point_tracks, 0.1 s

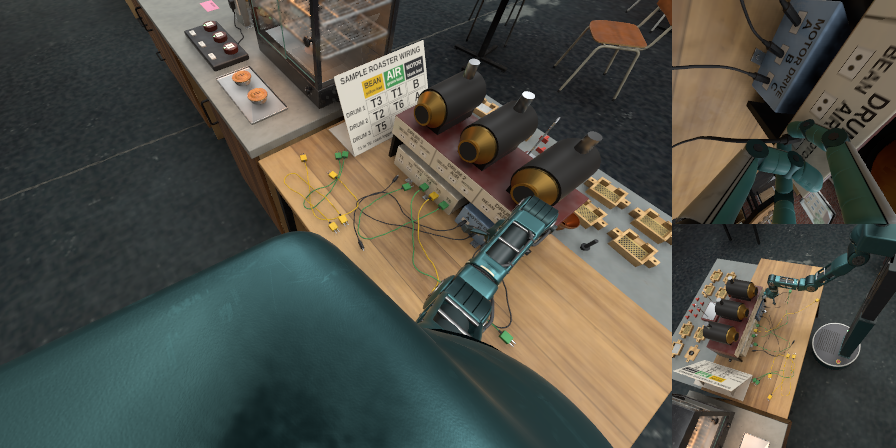R 485 41 788, 54 4 84, 61 -70 -36, 20, tips 0 29 104, 11 7 152, -11 6 152. Base. Head 61 60. Camera 852, 0 -50 -87
0: (505.2, 237.9, 0.688)
1: (500.8, 242.4, 0.796)
2: (512.5, 232.7, 0.781)
3: (0.000, 0.029, 0.104)
4: (0.011, 0.007, 0.152)
5: (-0.011, 0.006, 0.152)
base: (0.000, 0.000, 0.000)
head: (1.059, 1.052)

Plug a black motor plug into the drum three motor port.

0: (505.8, 237.6, 0.686)
1: (503.7, 240.1, 0.791)
2: (511.0, 234.2, 0.782)
4: (-0.004, -0.002, 0.143)
5: (0.004, -0.002, 0.143)
